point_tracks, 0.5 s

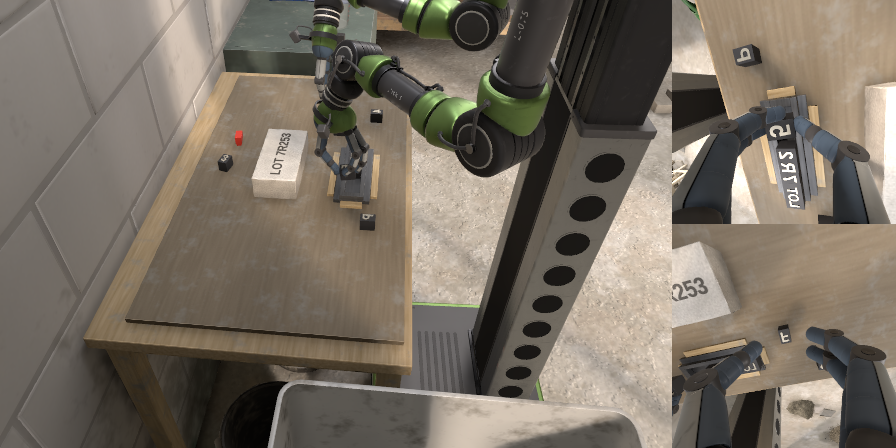R -24 -335 1312, 1 72 69, 24 -67 70, 48, tips 0 -33 145, 12 32 147, -12 32 147. L 17 -119 1160, 18 85 49, -90 -6 42, 17, tips 0 18 145, 12 -7 144, -12 -24 147. Base. Camera 804, 0 -73 -69
0: (324.0, 36.8, 1.230)
1: (321.4, 91.6, 1.289)
2: (328.4, 77.7, 1.336)
3: (0.000, -0.033, 0.145)
4: (0.012, 0.032, 0.147)
5: (-0.012, 0.032, 0.147)
10: (333.1, 113.7, 1.102)
11: (335.3, 167.1, 1.168)
12: (351.0, 167.3, 1.153)
13: (0.000, 0.018, 0.145)
14: (0.012, -0.007, 0.144)
15: (-0.012, -0.024, 0.147)
base: (0.000, 0.000, 0.000)

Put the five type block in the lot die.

0: (324.0, 36.8, 1.230)
1: (321.4, 91.5, 1.289)
2: (328.5, 77.7, 1.337)
10: (338.0, 116.2, 1.139)
11: (343.6, 167.4, 1.204)
12: (352.6, 167.7, 1.194)
13: (0.000, 0.011, 0.141)
14: (0.012, -0.008, 0.144)
15: (-0.012, -0.010, 0.142)
